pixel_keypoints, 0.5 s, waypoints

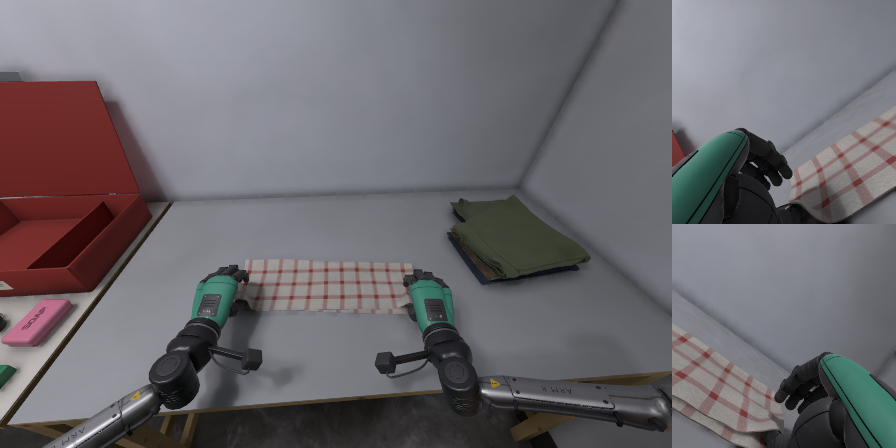R 166 157 564, 2 16 99, 2 -99 16, 28, tips 15 25 124, 21 68 126, 4 68 125, -13 69 122, -28 71 109. L -212 148 569, 1 14 99, -1 99 -14, 27, tips 15 -26 124, 20 -68 125, 4 -68 125, -12 -69 122, -27 -71 109. Base. Head 0 30. Camera 510, 0 -77 -64

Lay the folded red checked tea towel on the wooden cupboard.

R595626446576631457575592459i500500500m500501501r500500500l500500500 L375619448402624458403586460t499500500i500500500m500500500r500501500l500500500 B500500500 E500499
